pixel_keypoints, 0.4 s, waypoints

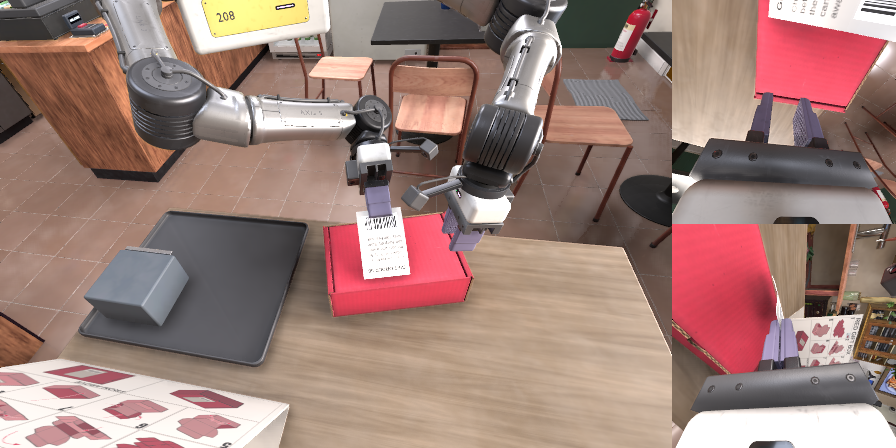R 74 -22 590, 11 95 -29, -4 -29 -96, 0. L 196 18 555, -5 71 70, -8 -70 71, 28. Camera 1434, -8 -69 -72

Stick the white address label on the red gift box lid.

R531404563540495567541490569 L569443530560513525566546526
